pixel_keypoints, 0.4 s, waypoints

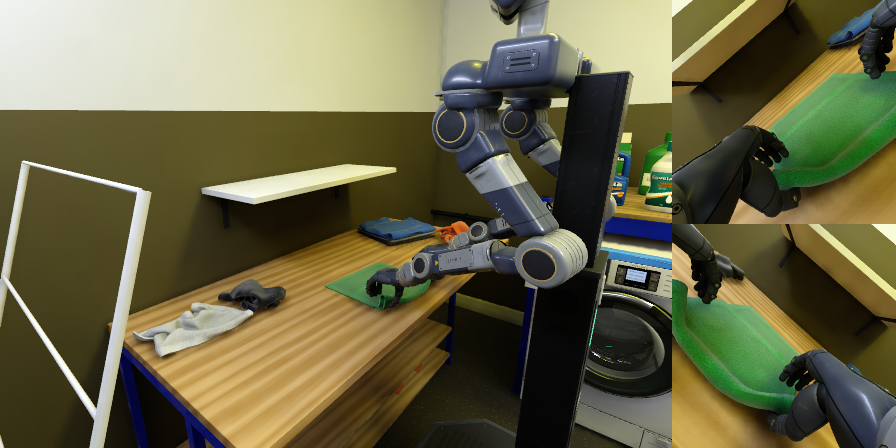R 311 174 1242, -24 88 41, -84 -40 36, 45, tips 15 16 124, 21 77 125, 4 77 125, -12 77 121, -28 79 109. L 150 225 1085, -16 85 50, 58 49 -65, 45, tips 15 -17 124, 21 -77 125, 4 -77 125, -13 -77 122, -27 -79 109. Base. Camera 1354, -3 -96 -28

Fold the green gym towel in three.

R603525485609578472587569481t500500500i500500500m500500500r500500500l500500500 L564556489567616472553604473t500500500i500500500m500500500r500500500l500500500
